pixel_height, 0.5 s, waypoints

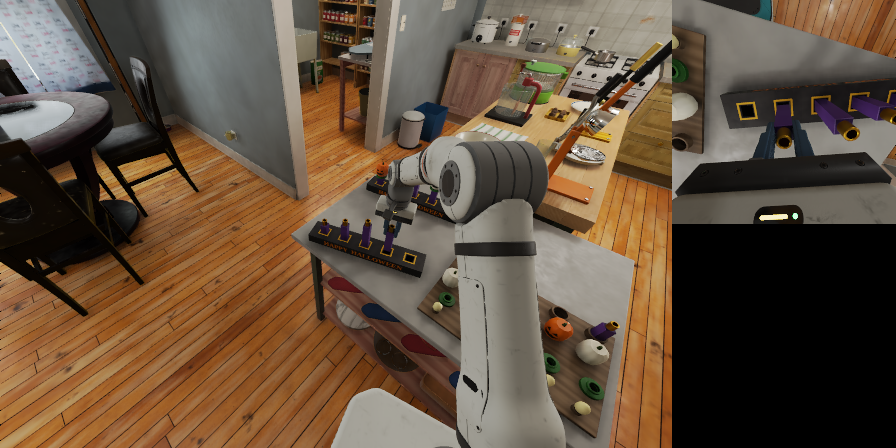R 177 615 581, 0 100 0, -92 0 40, 23. Base. Camera 745, 0 71 71, 100 0 0

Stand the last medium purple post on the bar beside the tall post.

R389236106500500500477 B500500500
